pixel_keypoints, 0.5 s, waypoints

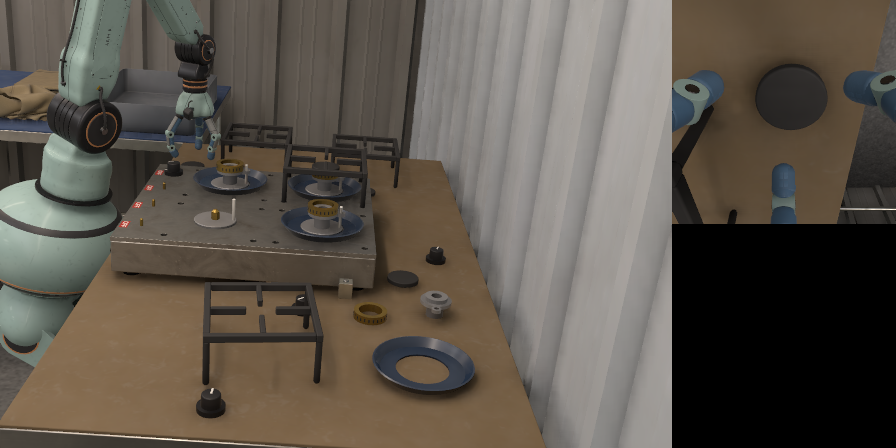R -351 -184 2011, -7 93 37, -86 -25 45, 83, tips 0 -49 147, 42 25 147, -43 24 146. Base. Camera 659, 7 -93 -37

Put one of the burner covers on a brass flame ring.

R357339510370414512344403507t500510500i491495500m508495500 B500500500
